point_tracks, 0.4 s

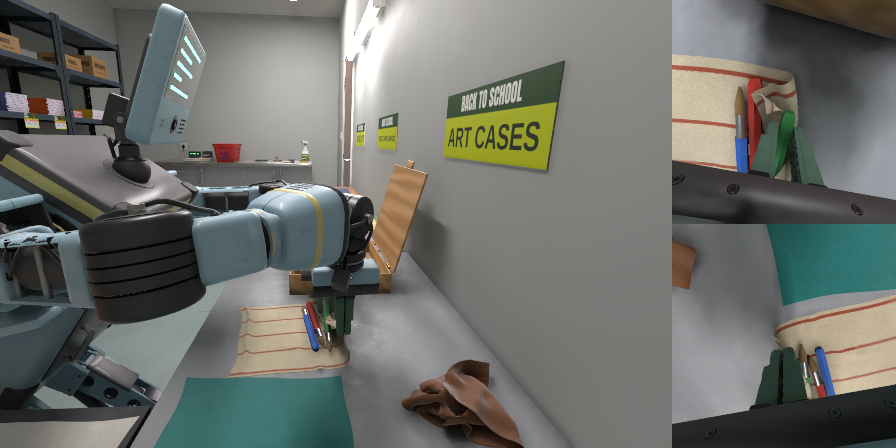R 13 184 627, -1 96 29, -99 2 -13, 2. L -23 191 806, -2 97 24, 100 0 7, 15. Base. Camera 398, 2 -97 -23
0: (344.0, 263.7, 0.593)
1: (348.5, 324.9, 0.629)
2: (336.4, 325.7, 0.626)
10: (325.5, 256.3, 0.777)
11: (332.4, 305.4, 0.807)
12: (317.3, 305.6, 0.805)
base: (0.000, 0.000, 0.000)

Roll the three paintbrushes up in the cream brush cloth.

0: (349.0, 262.6, 0.590)
1: (352.8, 324.2, 0.626)
2: (341.8, 324.9, 0.624)
10: (318.5, 247.3, 0.771)
11: (325.1, 296.8, 0.803)
12: (311.5, 297.3, 0.799)
